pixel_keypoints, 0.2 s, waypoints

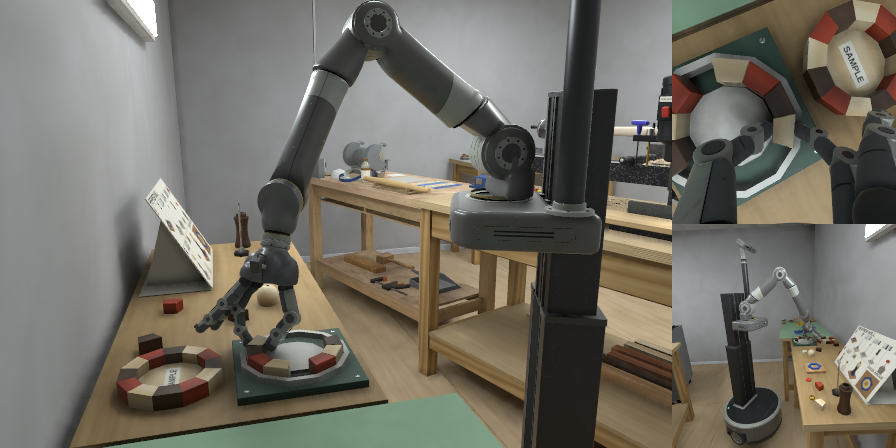R -150 221 1013, -16 98 -11, -96 -12 26, 26, tips 0 -27 176, 30 113 167, 0 23 178, -30 113 165. Base. Camera 1366, -2 -97 -22

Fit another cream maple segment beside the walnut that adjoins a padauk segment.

R433576501433669502413664500t500499500i500501500m500499500r500500500 B500500500
